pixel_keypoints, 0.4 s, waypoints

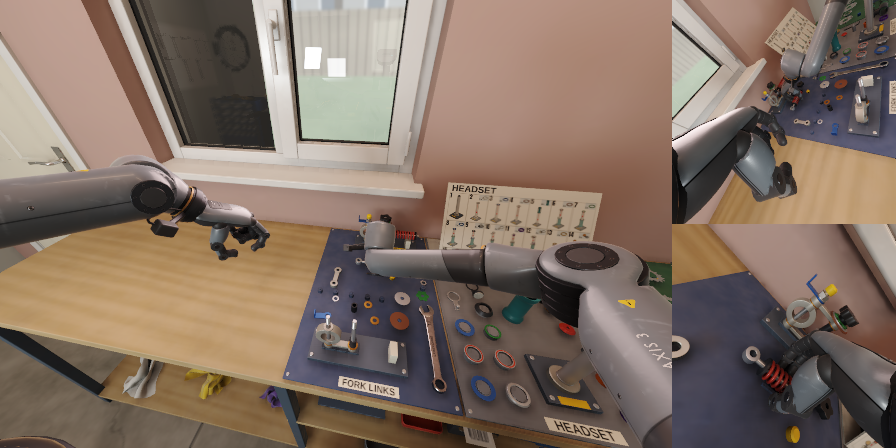R 138 130 761, 14 82 56, 16 -58 80, 39, tips 17 19 124, 26 75 125, 6 75 125, -15 75 121. L -200 61 494, 1 81 58, -79 37 -50, 13, tips 17 -25 108, 26 -67 109, 6 -44 75, -13 -40 67. Base. Camera 569, 0 -81 -58

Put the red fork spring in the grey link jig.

R538514502539564507539549496t500505500i500495500m500494500r500495500 L393470499399546496417534503t500500500i500500500m500499500r500500500 B500500500
